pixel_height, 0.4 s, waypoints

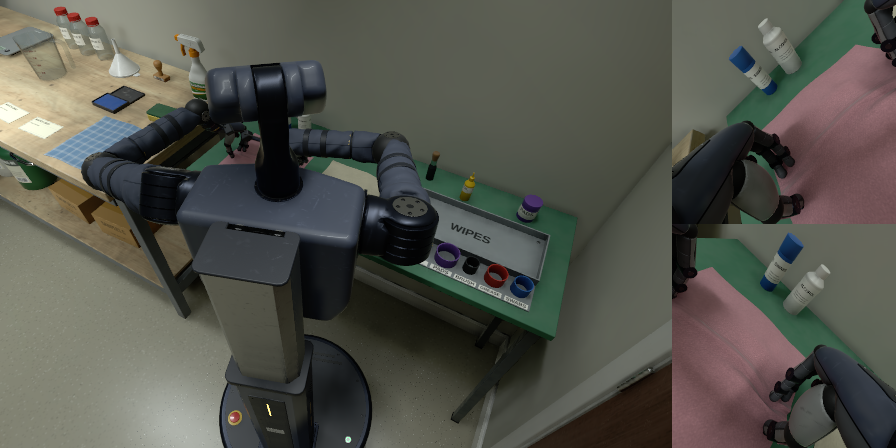R -117 856 972, 0 100 1, 35 -1 94, 22, tips 15 13 125, 23 46 124, 7 55 126, -10 40 66, -22 39 60. L -298 856 1069, 1 100 1, -60 1 -80, 28, tips 15 -16 125, 23 -62 125, 6 -55 126, -10 -40 66, -21 -40 59. Base. Camera 867, 3 75 66, 100 -3 0

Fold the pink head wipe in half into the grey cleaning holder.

R290170009500500500478t501519498i499496498m499493496r500500497l501500497 L238149009500500500474t501483497i499508498m500508497r500500496l500500497 B500500500
